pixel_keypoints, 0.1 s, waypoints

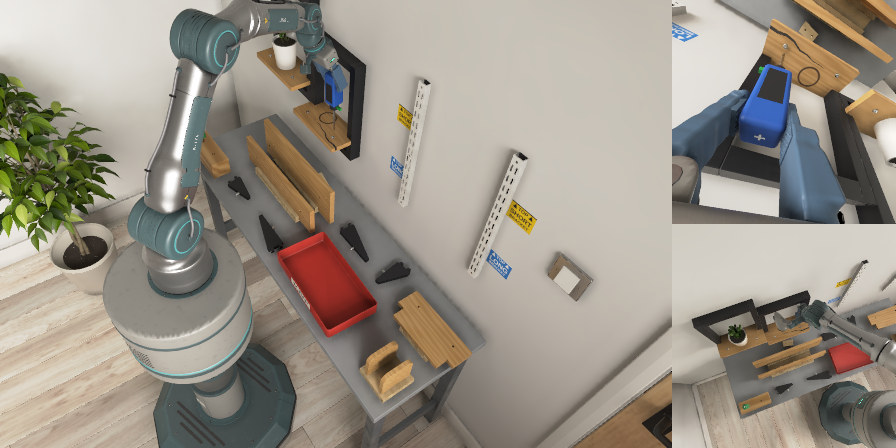R -17 -435 1507, 27 38 89, -69 -57 45, 41. Base. Camera 1373, 2 -64 -77

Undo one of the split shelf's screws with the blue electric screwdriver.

R480247500497292502486281499 B500499500
